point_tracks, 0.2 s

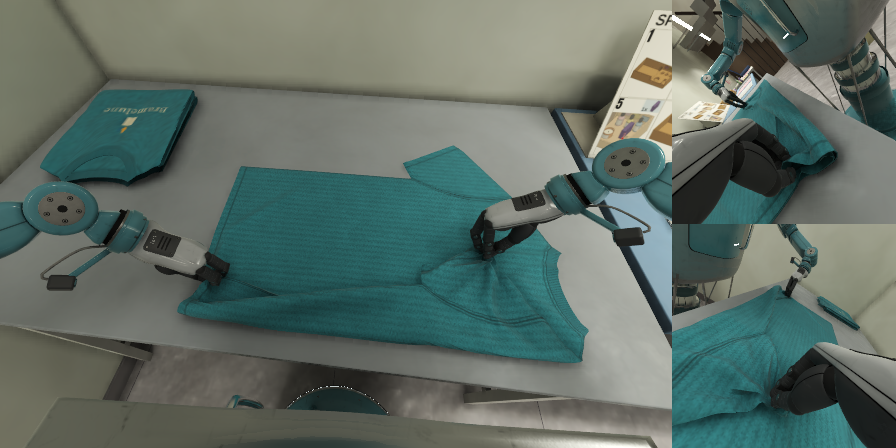R 285 50 522, -3 69 72, -98 -18 13, 0, tips 14 41 125, 21 46 124, 5 51 126. L -233 97 506, 8 51 86, -99 -6 13, 1, tips 16 -43 122, 21 -60 124, 4 -59 124. Base. Head 3 56. Camera 494, 0 -56 -83
0: (519.4, 202.0, 0.436)
1: (492.5, 250.9, 0.521)
2: (481.3, 248.9, 0.524)
3: (0.014, 0.041, 0.125)
4: (0.021, 0.046, 0.124)
5: (0.005, 0.051, 0.126)
10: (167.4, 248.2, 0.403)
11: (201.2, 276.2, 0.508)
12: (212.0, 277.2, 0.505)
13: (0.016, -0.043, 0.122)
14: (0.021, -0.060, 0.124)
15: (0.004, -0.059, 0.124)
base: (0.000, 0.000, 0.000)
head: (0.055, 0.978)

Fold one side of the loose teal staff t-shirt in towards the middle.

0: (519.4, 202.0, 0.436)
1: (492.5, 250.9, 0.521)
2: (481.4, 248.8, 0.524)
3: (0.020, 0.078, 0.105)
4: (0.018, 0.025, 0.112)
5: (0.005, 0.036, 0.118)
10: (168.4, 246.6, 0.399)
11: (202.6, 275.1, 0.503)
12: (212.9, 276.0, 0.501)
13: (0.020, -0.068, 0.108)
14: (0.020, -0.043, 0.117)
15: (0.004, -0.049, 0.120)
head: (0.057, 0.977)
